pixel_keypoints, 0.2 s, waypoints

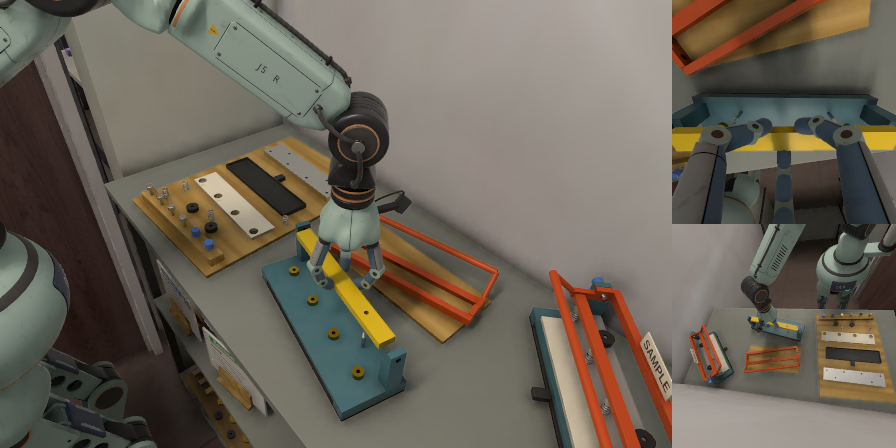R 13 82 708, -6 79 62, -3 61 -79, 33, tips 0 -24 146, 21 10 145, -23 13 146. Base. Camera 614, 3 -78 -63

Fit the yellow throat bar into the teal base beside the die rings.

R514488502509566494507592510t500508497i490496496m514491494 B500500500
